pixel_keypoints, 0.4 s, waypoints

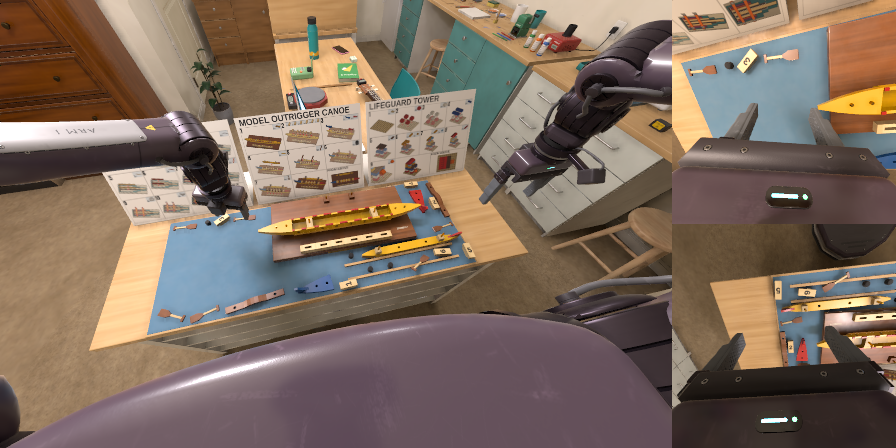R 412 -71 536, 0 55 84, -98 17 -11, 110. L -300 -30 646, -14 42 90, 99 13 10, 70. Base. Camera 683, 0 -54 -84

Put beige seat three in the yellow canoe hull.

R709394500693448500645461500 L370451629396470626368488595 B500500500
